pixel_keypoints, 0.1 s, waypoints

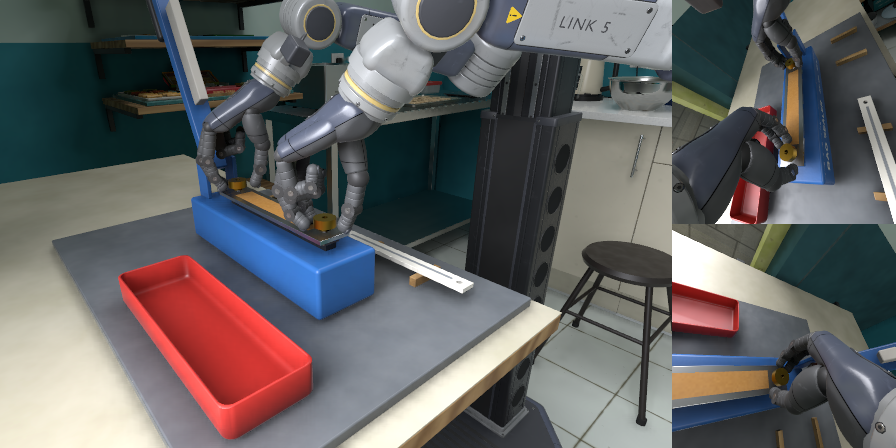R -139 -64 618, 2 93 38, -99 8 -13, 30, tips 15 24 124, 24 70 125, 6 69 126, -10 40 62, -22 40 56. L -12 -7 474, 3 93 38, 90 14 -41, 30, tips 15 -24 124, 24 -69 125, 6 -69 125, -10 -40 62, -22 -40 55. Base. Camera 286, -1 -93 -38

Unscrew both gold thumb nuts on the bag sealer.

R392301498418433481385430516t500500500i500500500m500500500r500500501l500500502 L483321500503498480473479520t500501500i500501501m500500500r500500502l500500501 B500500500
